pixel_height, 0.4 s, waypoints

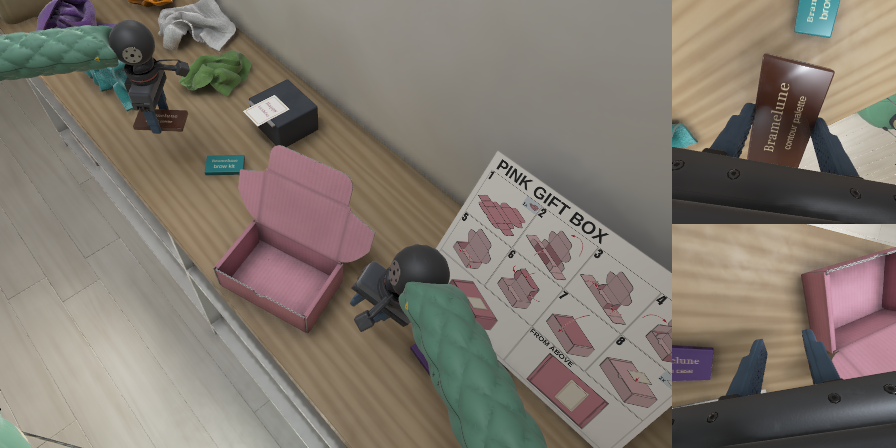R 56 890 440, -32 93 19, -80 -37 47, 40. L -418 895 937, 0 100 0, -6 0 -100, 61. Base. Camera 1037, 0 82 58, 100 0 0

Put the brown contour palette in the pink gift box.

R366307147 L175159153500519500496 B500500500
